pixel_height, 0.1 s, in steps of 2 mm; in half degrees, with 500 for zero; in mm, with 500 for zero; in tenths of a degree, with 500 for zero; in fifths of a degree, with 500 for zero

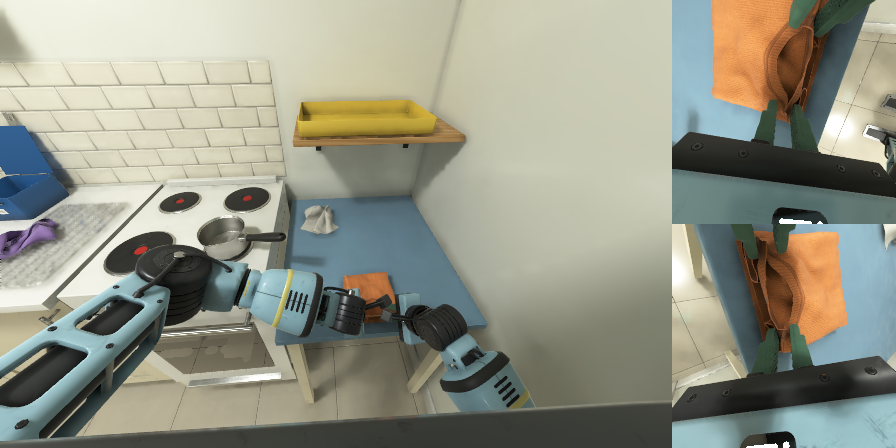R 159 614 334, -27 77 58, -7 -61 79, 16. L 58 613 330, 17 87 47, 7 46 -88, 19. Base. Head -3 40. Camera 1449, 0 64 76, 100 0 0

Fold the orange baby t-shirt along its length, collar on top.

R390311417500500499496 L355312418500500500494 B500500500
